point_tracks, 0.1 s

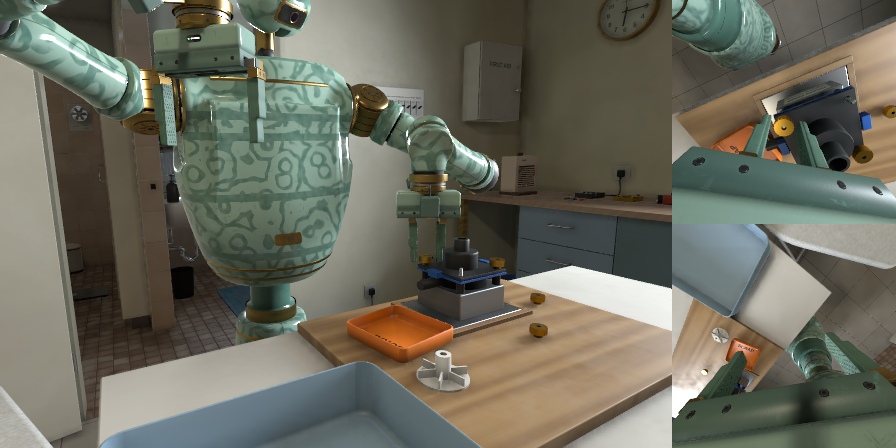R -155 -111 508, 2 99 16, -97 -2 23, 110. L 169 58 766, 2 99 16, 99 0 -12, 36. Base. Camera 309, -2 -99 -17
0: (203.4, 31.0, 0.488)
1: (259.0, 132.0, 0.493)
2: (164.3, 135.3, 0.522)
10: (426.7, 190.1, 0.747)
11: (440.6, 254.3, 0.763)
12: (410.3, 253.9, 0.769)
base: (0.000, 0.000, 0.000)

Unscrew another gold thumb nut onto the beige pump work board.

0: (203.5, 31.1, 0.488)
1: (259.1, 132.1, 0.493)
2: (164.4, 135.3, 0.522)
10: (426.5, 191.9, 0.748)
11: (440.4, 255.9, 0.764)
12: (410.1, 255.5, 0.771)
